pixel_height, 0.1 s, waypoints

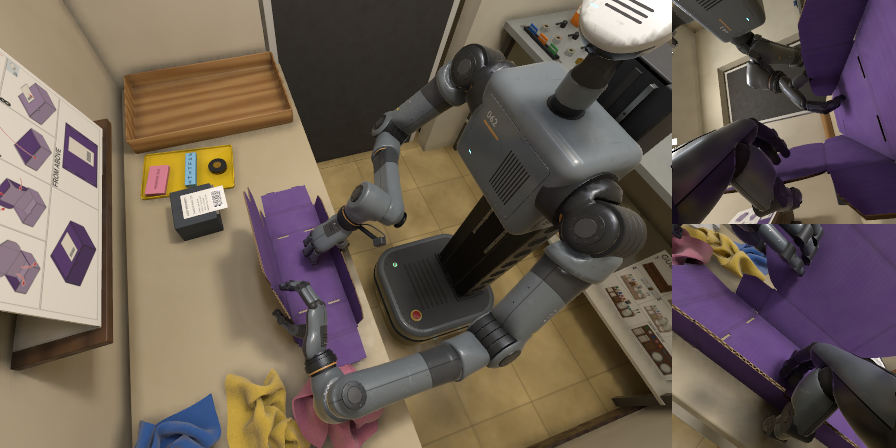R 9 837 373, 2 100 2, -94 3 -33, 56, tips 17 10 124, 27 84 124, 6 81 124, -15 77 121. L -84 727 212, -82 22 53, -42 40 -81, 43, tips 17 -16 124, 26 -76 125, 6 -76 124, -15 -76 121. Base. Camera 857, 3 87 49, 100 -4 0

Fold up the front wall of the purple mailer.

R327254012502500498499t500500500i500498501m500501500r500500500 L269308118518487475501t500500500i500500500m500499500r500500500 B500500500
